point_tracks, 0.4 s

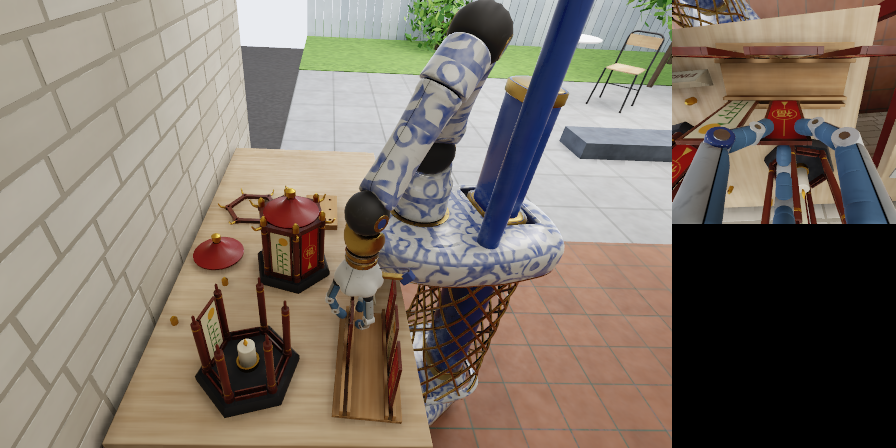R 37 182 772, -6 79 61, -57 48 -67, 29, tips 0 -22 147, 19 11 146, -19 11 147. Base. Camera 765, 4 -80 -60
0: (358.6, 270.0, 0.699)
1: (359.4, 305.0, 0.789)
2: (346.6, 320.2, 0.756)
3: (0.000, -0.022, 0.147)
4: (0.019, 0.011, 0.146)
5: (-0.019, 0.011, 0.147)
base: (0.000, 0.000, 0.000)

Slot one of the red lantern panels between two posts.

0: (358.7, 270.1, 0.700)
1: (358.3, 306.6, 0.786)
2: (347.9, 318.9, 0.759)
3: (0.000, -0.017, 0.147)
4: (0.015, 0.009, 0.146)
5: (-0.014, 0.009, 0.147)
